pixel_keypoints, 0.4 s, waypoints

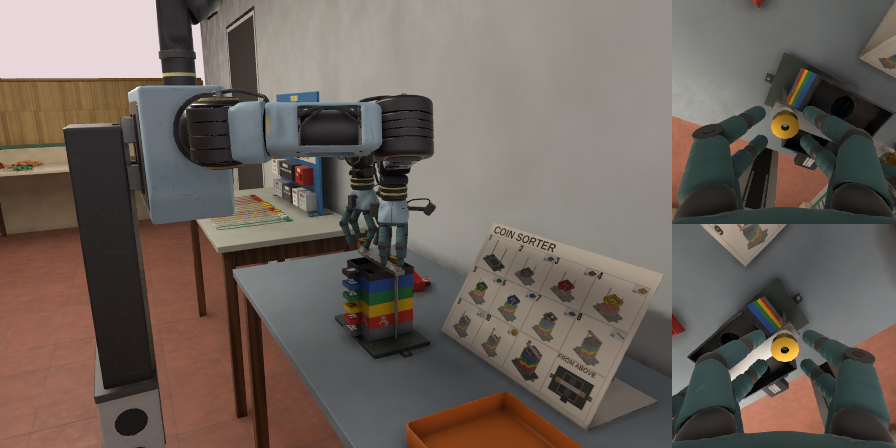R 131 73 1088, 3 97 25, -23 25 -94, 38, tips 19 -27 131, 19 27 131, -19 27 131, -19 -27 131. L 69 40 1225, 2 97 25, 73 16 -67, 38, tips 19 27 131, 19 -27 131, -19 -27 131, -19 27 131. Base. Camera 567, -2 -97 -25

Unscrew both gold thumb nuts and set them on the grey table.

R557468511569542491545545530i500500500m500500500r500500500 L521452506519525500525516512i500500500m500500500r500501500 B500500500
